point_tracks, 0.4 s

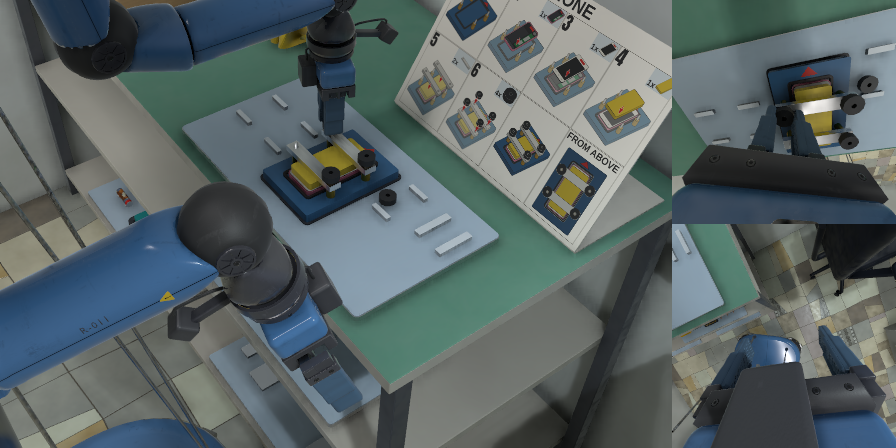R -11 130 848, 34 56 75, 37 65 -66, 94. L -8 -158 1302, -1 70 72, 24 70 -68, 24. Base. Camera 1723, 1 -70 -72
0: (275.9, 293.4, 0.758)
1: (304.1, 312.6, 0.886)
2: (345.9, 400.1, 0.811)
10: (330.2, 52.1, 1.216)
11: (333.2, 127.8, 1.287)
12: (326.2, 109.8, 1.317)
base: (0.000, 0.000, 0.000)

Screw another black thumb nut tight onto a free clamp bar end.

0: (276.1, 293.4, 0.758)
1: (304.3, 312.6, 0.886)
2: (346.1, 400.1, 0.811)
10: (331.0, 52.2, 1.216)
11: (322.5, 124.9, 1.292)
12: (338.7, 112.6, 1.313)
